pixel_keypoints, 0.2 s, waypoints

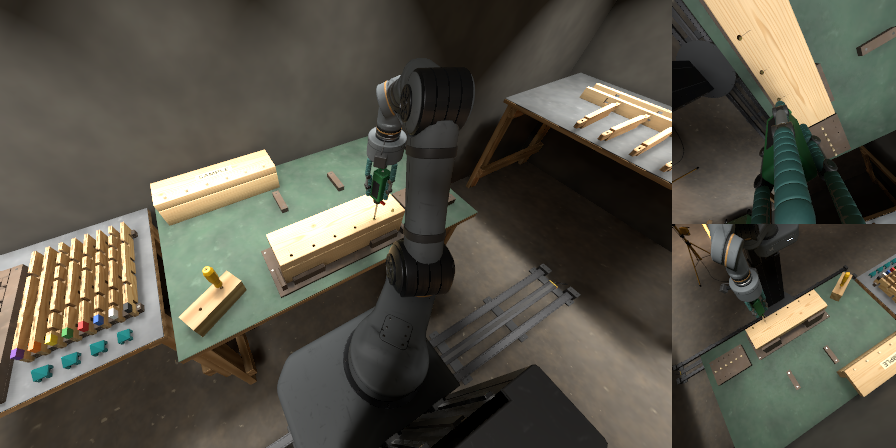R 135 -107 839, 0 62 78, -65 -59 47, 49. Base. Camera 866, 0 -62 -78

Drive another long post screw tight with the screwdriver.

R546407510547459511534444506 B500500500
